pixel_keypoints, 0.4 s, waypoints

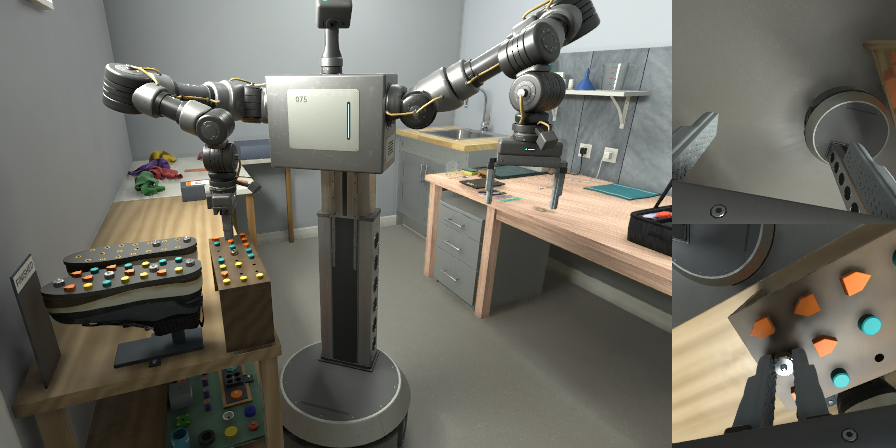R -290 27 1097, 1 94 34, 11 34 -93, 16. L 376 -49 825, 1 94 34, -95 -10 31, 110. Base. Camera 569, -1 -94 -34

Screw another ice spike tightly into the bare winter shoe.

R380427479385492473386496487 L691374500 B500500500
